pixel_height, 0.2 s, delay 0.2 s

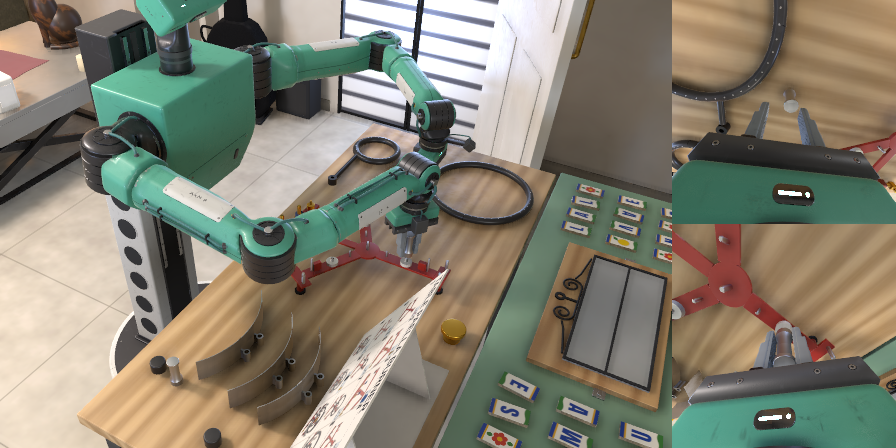R 192 917 1074, -1 100 -2, 92 1 39, 24. L 266 917 1331, 0 100 -1, -47 0 -88, 44. Base. Camera 1006, 2 62 78, 100 -3 0

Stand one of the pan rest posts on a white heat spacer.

R406248089500500500477 L426185090500500500500 B500500500
